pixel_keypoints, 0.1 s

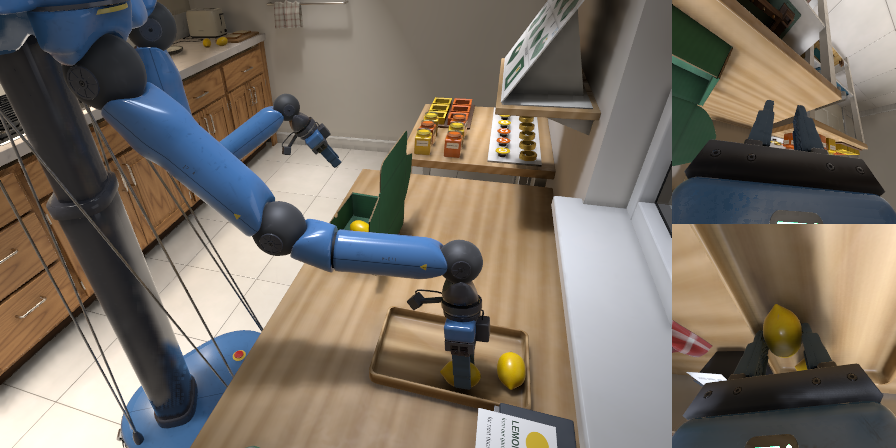R 239 275 802, 13 95 30, 39 -32 86, 47. L -5 -200 1344, 61 59 53, -19 -54 82, 30. Base. Camera 728, -6 -83 -56

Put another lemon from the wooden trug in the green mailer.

R620617480624720482629689476 L473363500 B500500500
